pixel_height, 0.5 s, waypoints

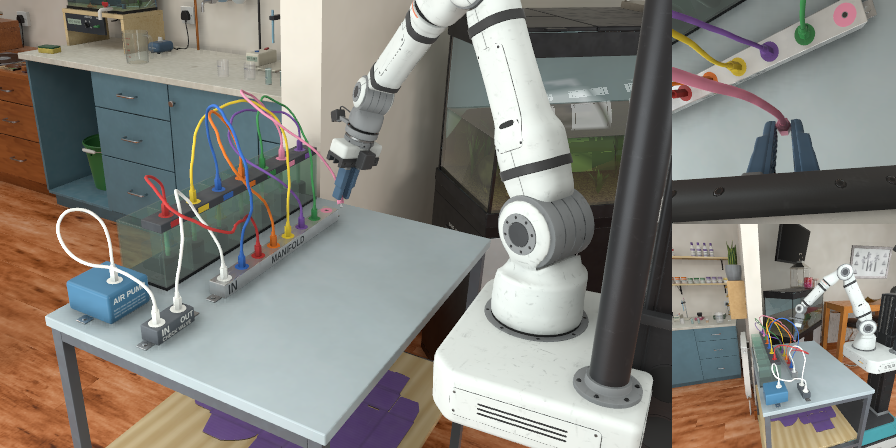R 24 537 1333, -26 96 2, 72 18 67, 14. Camera 671, 1 42 91, 100 -2 0

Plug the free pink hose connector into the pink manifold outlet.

R333184108540478524486
